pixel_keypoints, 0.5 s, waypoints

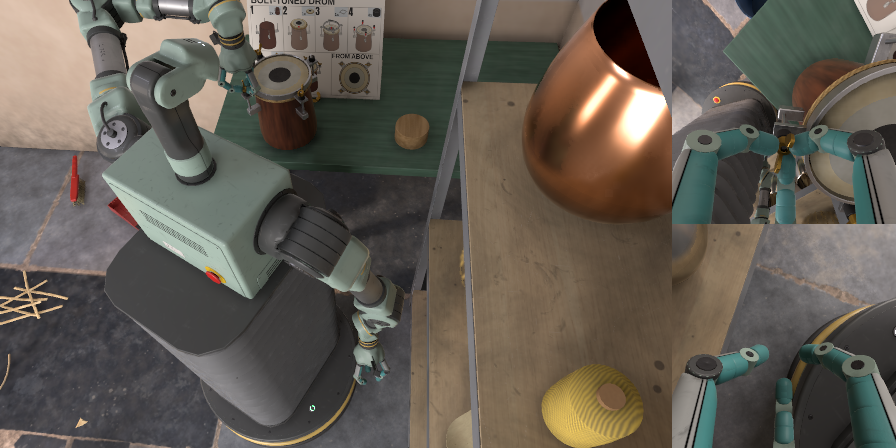R 108 479 1472, 7 83 55, -94 -12 31, 36, tips 0 -26 146, 22 13 147, -22 13 147. L -239 -355 1235, 4 53 85, 28 -82 50, 11, tips 0 14 130, 12 -7 130, -12 -5 131. Base. Camera 1839, -4 -53 -85

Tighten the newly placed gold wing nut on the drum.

R532685500542728499524721501t500500501i501500500m500500500 L399244500413300494405301507t500492496i487507491m514505490 B500500500
